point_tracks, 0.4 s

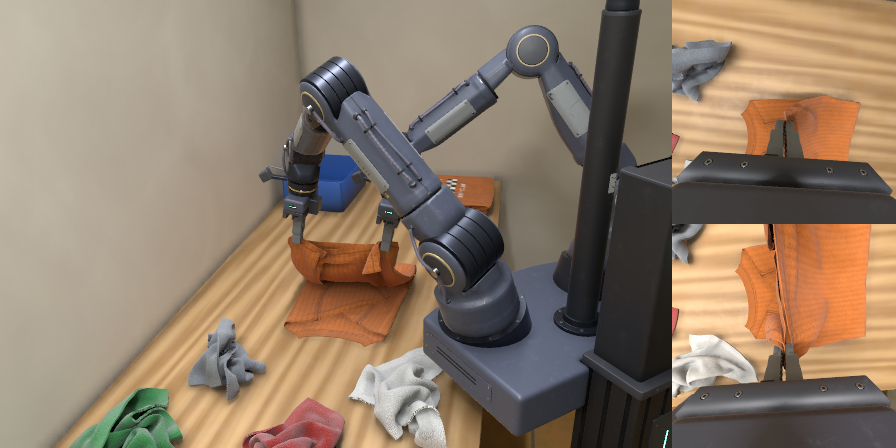R 114 47 1354, -11 88 46, 28 -41 87, 4. L -90 32 1413, -11 87 48, 28 -43 86, 2. Base. Camera 809, -5 -91 -41
0: (393.8, 195.5, 1.299)
1: (384.3, 246.0, 1.344)
2: (386.5, 241.3, 1.365)
10: (301.0, 190.5, 1.356)
11: (298.3, 234.3, 1.422)
12: (295.1, 238.6, 1.403)
base: (0.000, 0.000, 0.000)

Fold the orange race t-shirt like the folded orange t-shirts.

0: (387.1, 222.4, 1.269)
1: (380.3, 269.9, 1.328)
2: (382.7, 263.0, 1.348)
10: (293.3, 217.7, 1.322)
11: (293.7, 255.9, 1.404)
12: (290.9, 261.3, 1.388)
